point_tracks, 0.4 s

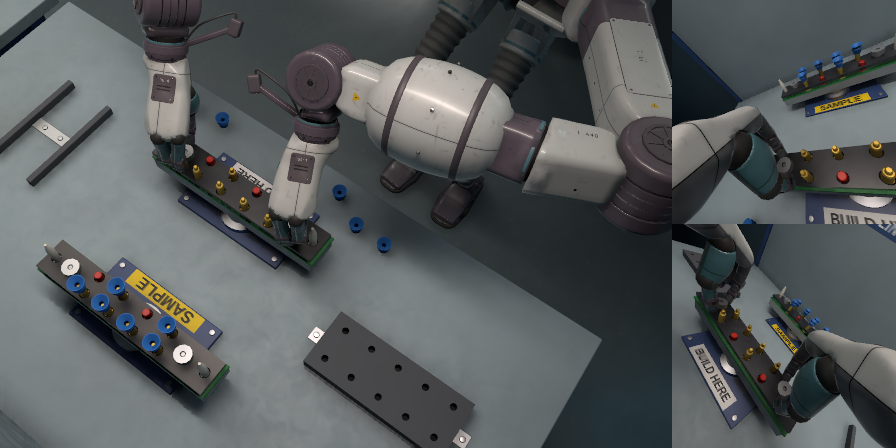R -251 -123 1128, -3 44 90, -18 88 -43, 11, tips 20 36 153, 23 82 155, 8 53 90. L -66 -2 1070, -3 46 89, 19 -87 45, 14, tips 22 -34 153, 23 -82 155, 9 -54 89. Base. Camera 1058, 2 -45 -89
0: (170.7, 105.8, 1.020)
1: (186.5, 140.7, 1.135)
2: (181.4, 156.5, 1.121)
3: (0.020, 0.036, 0.153)
4: (0.023, 0.082, 0.155)
5: (0.008, 0.053, 0.090)
10: (290.4, 182.8, 0.963)
11: (295.1, 212.4, 1.078)
12: (290.5, 231.0, 1.062)
13: (0.022, -0.034, 0.153)
14: (0.023, -0.082, 0.155)
15: (0.009, -0.054, 0.089)
base: (0.000, 0.000, 0.000)

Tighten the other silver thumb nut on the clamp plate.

0: (168.9, 105.0, 1.022)
1: (184.5, 143.8, 1.133)
2: (181.7, 153.8, 1.124)
3: (0.024, 0.061, 0.146)
4: (0.027, 0.057, 0.147)
5: (0.009, 0.054, 0.086)
10: (289.1, 182.3, 0.963)
11: (293.4, 216.3, 1.074)
12: (291.2, 227.4, 1.065)
13: (0.024, -0.056, 0.147)
14: (0.026, -0.062, 0.148)
